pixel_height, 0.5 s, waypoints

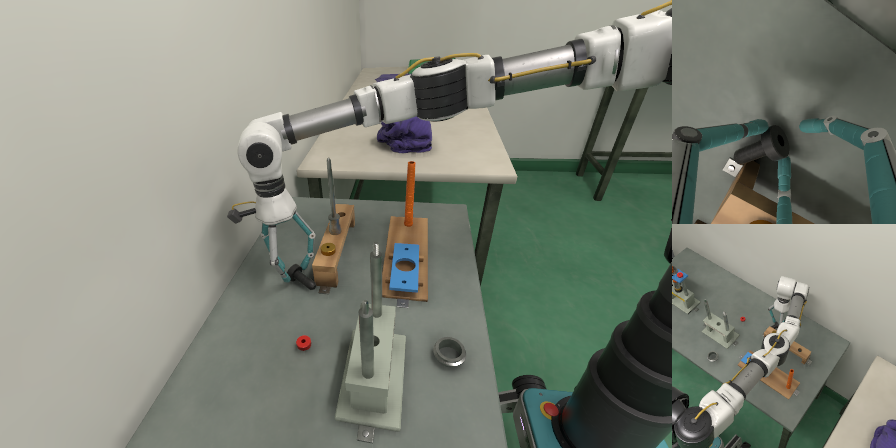R -145 535 600, 4 100 -4, 16 3 99, 43, tips 0 -27 200, 23 14 200, -24 15 200. Base. Camera 560, -4 57 82, 100 7 0

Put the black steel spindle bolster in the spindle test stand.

R289266033500500500480t500504499i494497499m508494498 B500500500
